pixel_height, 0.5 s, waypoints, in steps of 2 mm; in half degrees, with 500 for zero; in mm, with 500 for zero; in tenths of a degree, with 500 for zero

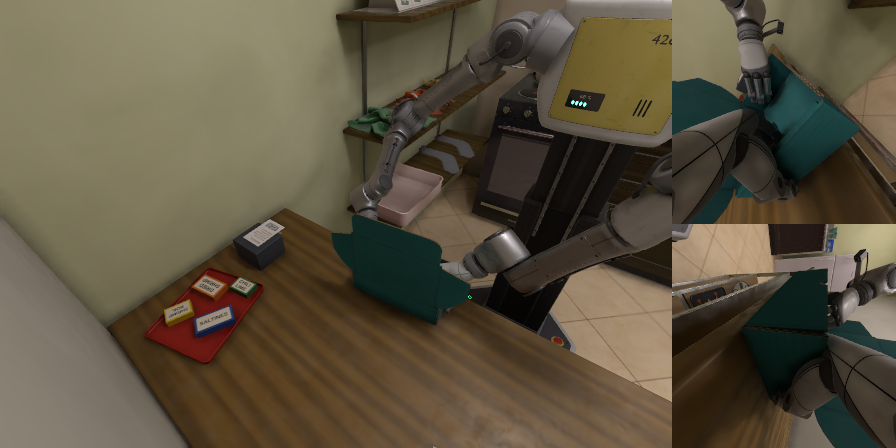R 32 711 644, -53 60 -60, 76 1 -65, 7, tips 17 38 133, 24 62 134, 6 62 134, -11 63 131. L 217 715 522, -18 94 -29, 85 0 -53, 43, tips 14 -21 134, 25 -82 136, 6 -80 135, -11 -80 132. Base. Camera 1599, -4 63 77, 100 7 0

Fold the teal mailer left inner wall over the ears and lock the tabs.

R363271442497499502493t499506498i500500500m500497499r500500500 L438303442500500500457t503463488i498523494m500511496r500505500 B500500500
